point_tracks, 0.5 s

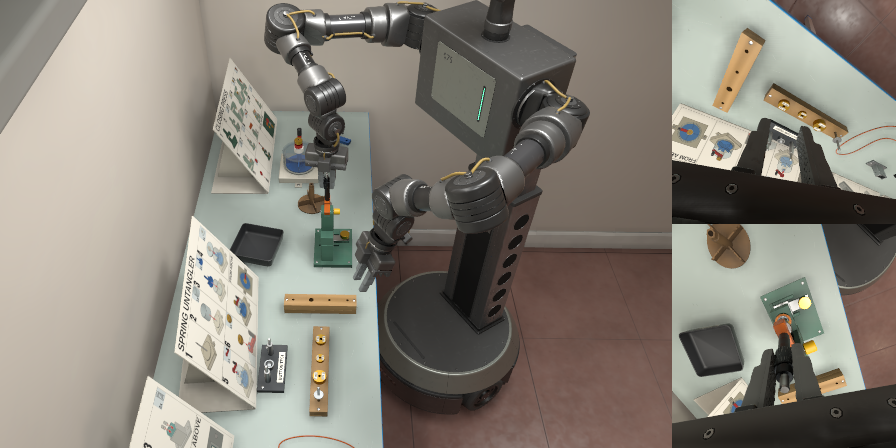R -25 -114 1749, 0 70 71, 98 13 -13, 18. L 62 142 1543, -33 74 58, 34 67 -66, 30. Base. Camera 1404, 1 -71 -71
0: (325.7, 148.6, 1.664)
1: (319.6, 181.5, 1.752)
2: (332.8, 183.1, 1.747)
10: (378.1, 245.3, 1.473)
11: (363.9, 287.8, 1.527)
12: (356.5, 273.2, 1.559)
base: (0.000, 0.000, 0.000)

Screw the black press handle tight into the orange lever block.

0: (325.8, 149.2, 1.664)
1: (322.9, 181.9, 1.752)
2: (329.0, 184.3, 1.745)
10: (377.8, 245.6, 1.473)
11: (363.7, 288.0, 1.527)
12: (356.3, 273.4, 1.559)
